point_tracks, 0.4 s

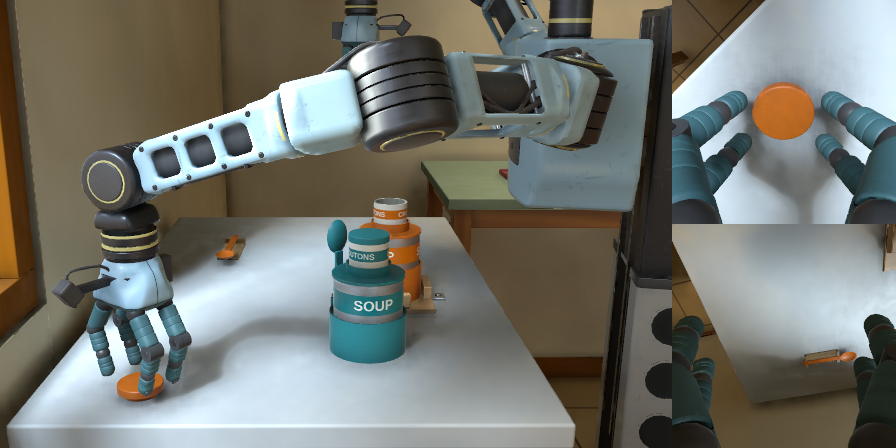R 45 -249 1349, 0 97 25, -20 25 -95, 112, tips 19 -66 131, 19 66 131, -19 66 131, -19 -66 131. L -222 163 820, 0 97 25, -78 -16 60, 52, tips 19 34 130, 19 -34 131, -19 -34 131, -19 34 131. Base. Camera 396, 0 -97 -25
0: (360.0, 22.2, 1.318)
1: (365.3, 86.7, 1.411)
2: (353.0, 91.8, 1.286)
3: (0.019, -0.066, 0.131)
4: (0.019, 0.066, 0.131)
5: (-0.019, 0.066, 0.131)
6: (-0.019, -0.066, 0.131)
10: (131.0, 265.8, 0.790)
11: (119.6, 358.2, 0.842)
12: (158.9, 375.9, 0.799)
13: (0.019, 0.034, 0.130)
14: (0.019, -0.034, 0.131)
15: (-0.019, -0.034, 0.131)
16: (-0.019, 0.034, 0.131)
base: (0.000, 0.000, 0.000)

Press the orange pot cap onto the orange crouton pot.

0: (360.1, 22.2, 1.319)
1: (365.2, 86.7, 1.411)
2: (353.0, 91.8, 1.286)
10: (132.2, 278.4, 0.793)
11: (126.5, 372.4, 0.839)
12: (153.4, 384.9, 0.809)
13: (0.019, 0.022, 0.130)
14: (0.019, -0.022, 0.131)
15: (-0.019, -0.022, 0.131)
16: (-0.019, 0.022, 0.131)
